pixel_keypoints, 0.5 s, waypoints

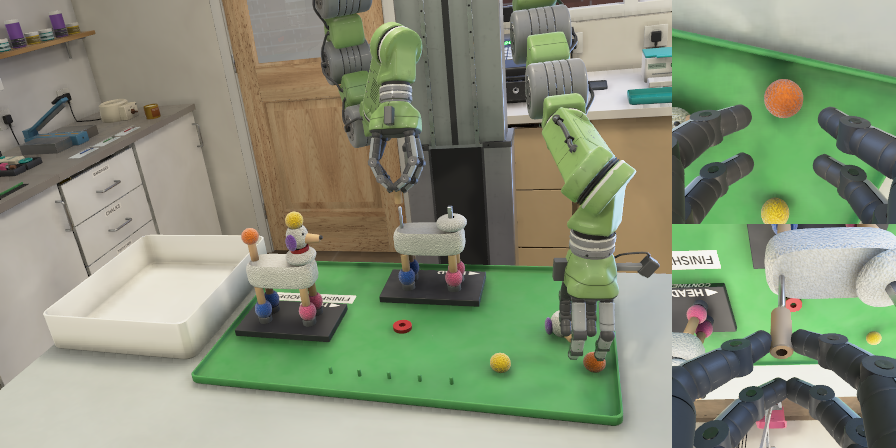R 109 -72 1163, 0 100 -1, 94 0 -35, 10, tips 19 -14 146, 18 12 146, -18 7 146, -18 -4 146. L 368 172 950, 8 91 41, -14 41 -90, 43, tips 18 29 147, 18 -29 146, -18 -29 146, -18 29 147. Base. Camera 647, -15 -91 -40

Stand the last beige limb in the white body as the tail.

R559350504553447503564448506t500510496i500485493m500485492r500516492 L752566500749691498740652502t500500500i500500500m500499500r500500500 B500500500
